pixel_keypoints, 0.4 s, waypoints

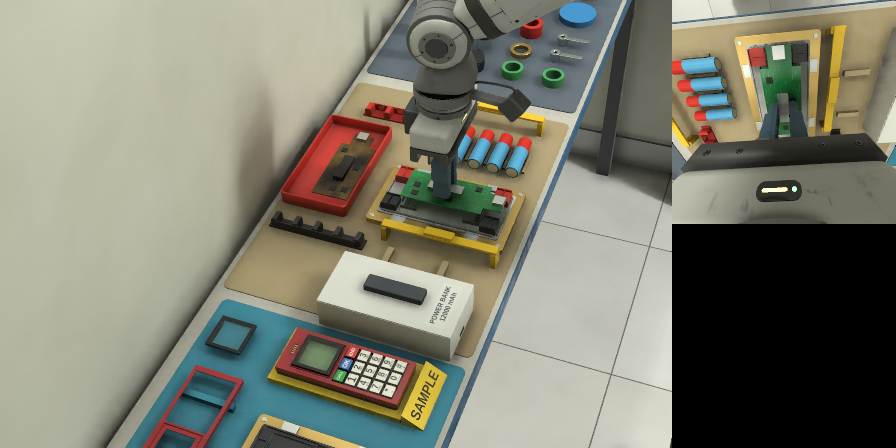R 135 -52 1254, 8 72 69, -39 66 -64, 13. Camera 896, -7 -71 -70

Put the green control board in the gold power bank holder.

R607321502610429498606444505
